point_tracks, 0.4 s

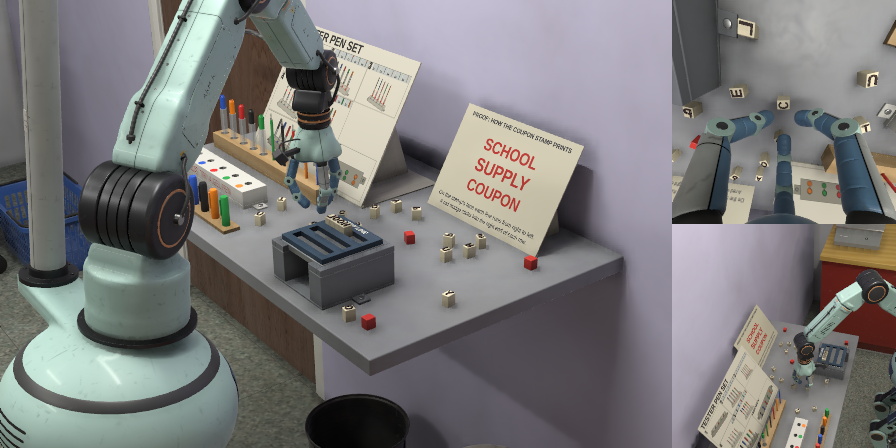R -33 -41 1972, 3 91 41, -29 -39 87, 28, tips 0 -22 146, 19 11 146, -19 11 146. Base. Camera 868, -4 -90 -43
0: (314.1, 139.2, 1.923)
1: (320.5, 205.3, 1.951)
2: (313.3, 195.8, 1.993)
3: (0.000, -0.022, 0.146)
4: (0.019, 0.011, 0.146)
5: (-0.019, 0.011, 0.146)
base: (0.000, 0.000, 0.000)

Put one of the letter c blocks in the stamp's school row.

0: (314.1, 143.8, 1.924)
1: (320.9, 209.6, 1.954)
2: (313.3, 200.0, 1.995)
